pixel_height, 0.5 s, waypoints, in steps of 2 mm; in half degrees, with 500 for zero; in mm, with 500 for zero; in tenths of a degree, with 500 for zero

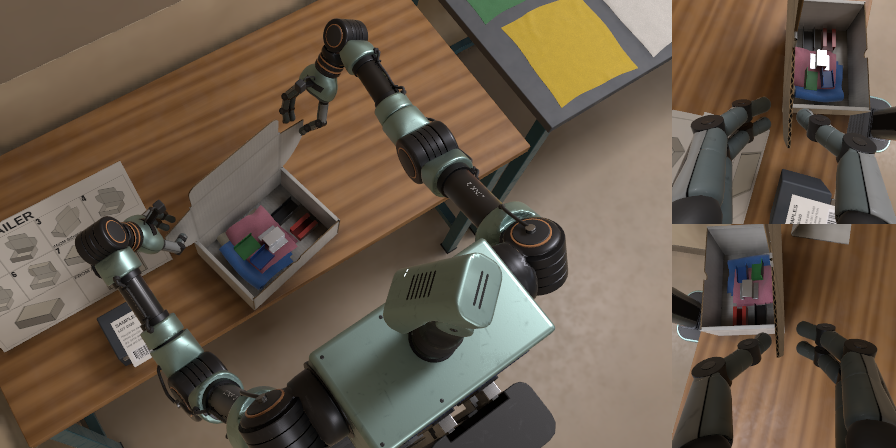R -1 1440 822, -41 81 -41, -72 -1 69, 25, tips 0 -22 146, 12 21 146, -12 21 146. L -254 1450 561, 39 82 42, 72 1 -70, 26, tips 0 22 145, 12 -22 147, -12 -21 146. Base. Camera 2476, 6 93 37, 100 -6 0

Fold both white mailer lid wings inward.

R293126513500501499501t500500500i500500500m500500500 L173229513500499499501t500500500i500501500m500500500 B500500500
